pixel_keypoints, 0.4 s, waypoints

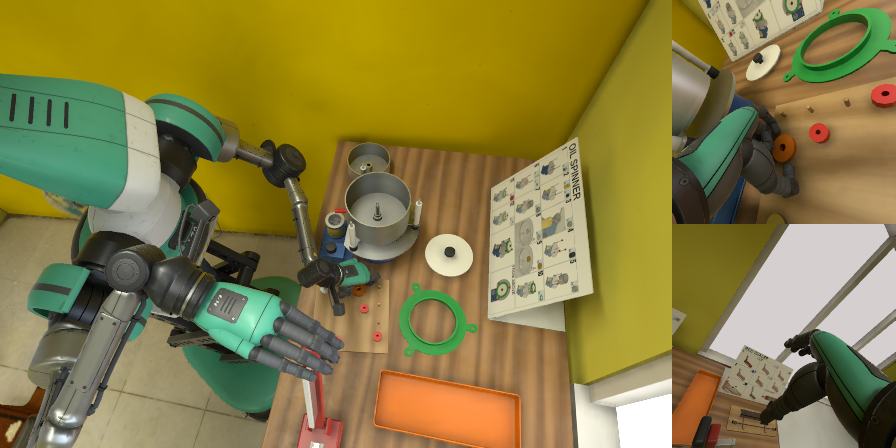R -47 152 562, 53 58 62, 76 1 -65, 96, tips 15 -12 123, 21 106 124, 4 106 125, -13 107 122, -28 104 102. L 64 184 1188, 8 50 86, -91 40 -14, 31, tips 15 -15 107, 16 -79 108, 6 -44 74, -10 -40 66, -22 -39 60. Base. Camera 1129, -8 -50 -86

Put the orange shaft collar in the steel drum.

R404605500 L520571501515601501529592500t501496499i500505500m500500500r500500500l500500500 B500500500
